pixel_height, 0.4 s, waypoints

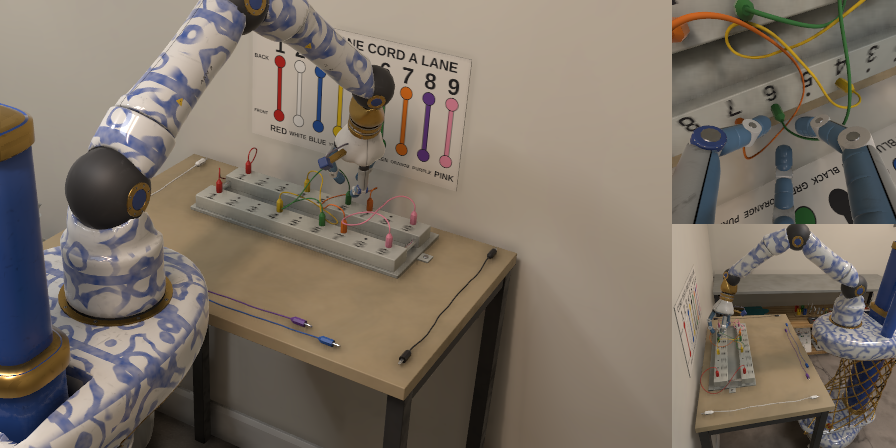R 70 855 1686, -8 91 40, -25 -41 88, 27, tips 0 -23 147, 18 11 146, -18 10 147. Base. Camera 940, 2 49 87, 100 -5 0

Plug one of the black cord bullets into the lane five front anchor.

R373173110488560501494t500505499i498499499m502499499 B500500500
